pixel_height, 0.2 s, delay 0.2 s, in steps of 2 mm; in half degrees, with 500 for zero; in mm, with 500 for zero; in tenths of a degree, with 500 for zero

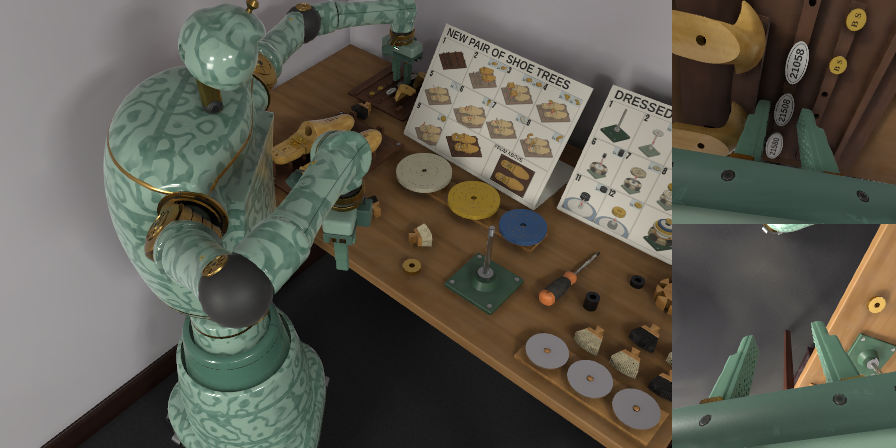R -33 862 799, -1 100 0, 20 0 98, 53. L 125 1093 1673, 0 100 -2, -72 1 70, 28. Base. Camera 1982, -4 71 71, 100 6 0

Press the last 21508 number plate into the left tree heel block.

R345249560 L401080439500500500500 B500500500
